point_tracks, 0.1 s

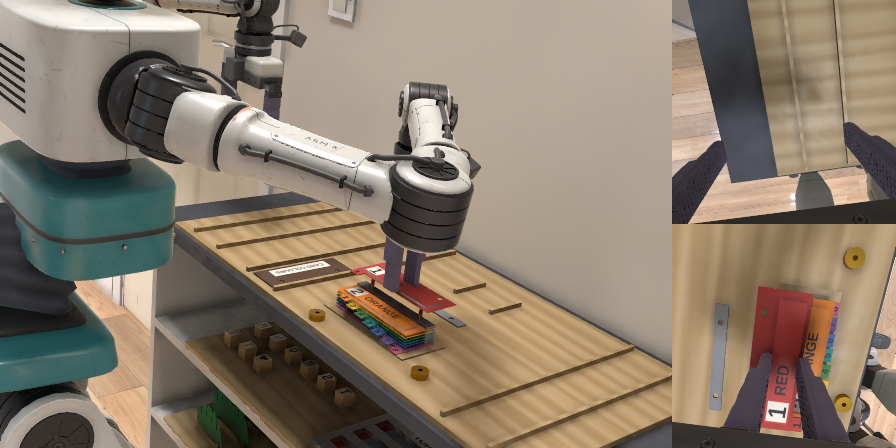R 95 81 1281, -10 93 36, -80 14 -58, 27. L -162 -142 1590, -11 93 35, 59 35 -73, 128. Base. Camera 1399, 11 -93 -35
0: (411.2, 201.2, 1.238)
1: (412.8, 275.7, 1.295)
2: (388.2, 281.5, 1.267)
10: (249.9, 78.5, 1.548)
11: (266.7, 156.1, 1.536)
12: (224.7, 133.1, 1.644)
base: (0.000, 0.000, 0.000)

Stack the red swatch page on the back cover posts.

0: (395.4, 206.0, 1.226)
1: (394.6, 281.6, 1.281)
2: (373.6, 286.3, 1.257)
10: (250.0, 78.6, 1.548)
11: (266.8, 156.2, 1.536)
12: (224.8, 133.2, 1.644)
